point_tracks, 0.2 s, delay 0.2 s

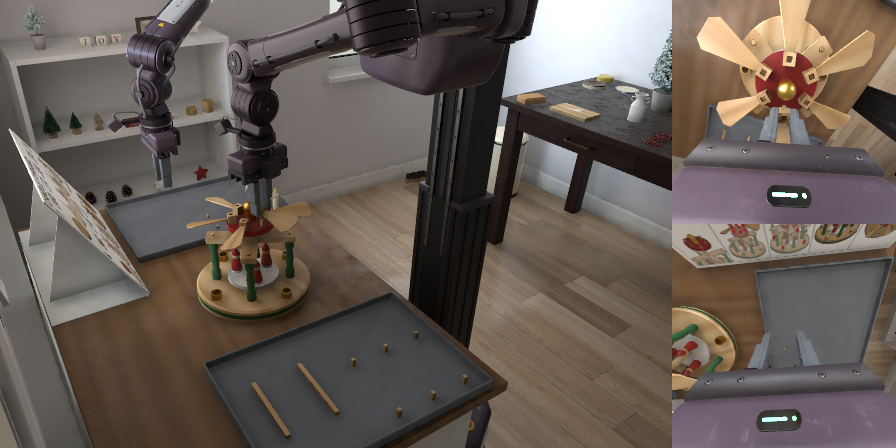R -395 -105 1324, -2 87 50, -55 -43 72, 34. L -146 -33 1125, -2 86 50, 66 -37 66, 15. Base. Camera 747, 2 -87 -50
0: (155.9, 127.6, 1.264)
1: (166.8, 181.7, 1.304)
2: (158.9, 173.0, 1.343)
10: (256.7, 148.8, 1.065)
11: (266.6, 202.7, 1.137)
12: (253.1, 209.1, 1.114)
base: (0.000, 0.000, 0.000)

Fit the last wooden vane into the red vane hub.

0: (155.9, 127.7, 1.264)
1: (166.8, 181.7, 1.304)
2: (158.9, 173.0, 1.343)
10: (257.1, 149.5, 1.066)
11: (264.0, 205.0, 1.132)
12: (256.2, 208.6, 1.118)
